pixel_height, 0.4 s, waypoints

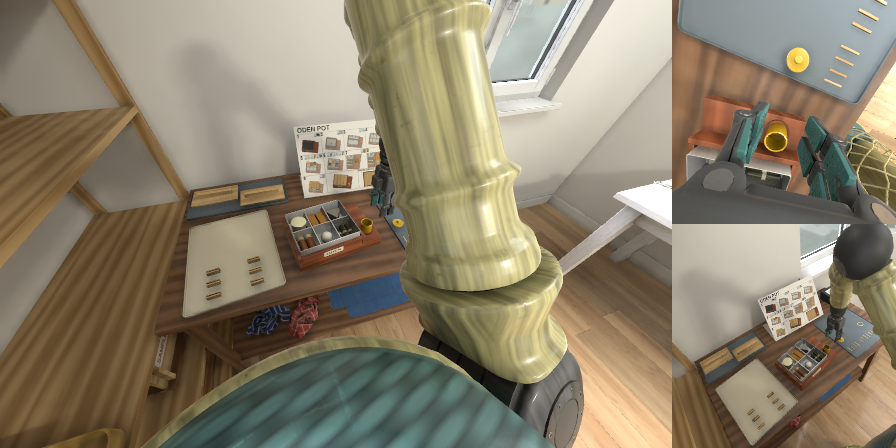R 161 517 593, -1 100 1, 37 1 -93, 50. Head -33 46. Camera 652, 0 72 70, 100 0 0

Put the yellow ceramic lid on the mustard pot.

R401202123500506499500 E501500
